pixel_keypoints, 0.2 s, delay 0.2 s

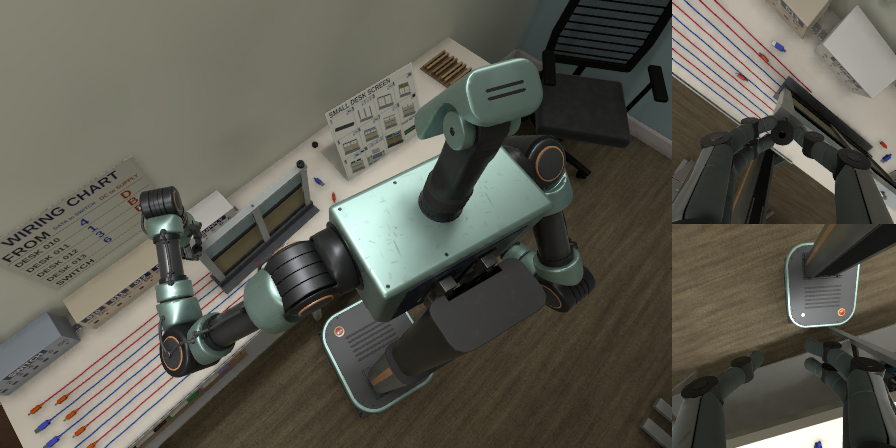R 351 88 1276, -1 49 87, -89 40 -24, 45, tips 0 -31 145, 12 30 146, -12 30 146. L -386 64 1043, 0 46 89, 14 -88 46, 17, tips 0 17 145, 12 -16 146, -12 -17 146. Base. Camera 1271, 0 -44 -90

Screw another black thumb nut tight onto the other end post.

R612512500611531501593544499t500500500i500500500m500500500 L344504506360529502358539509t500491497i500503499m500508497
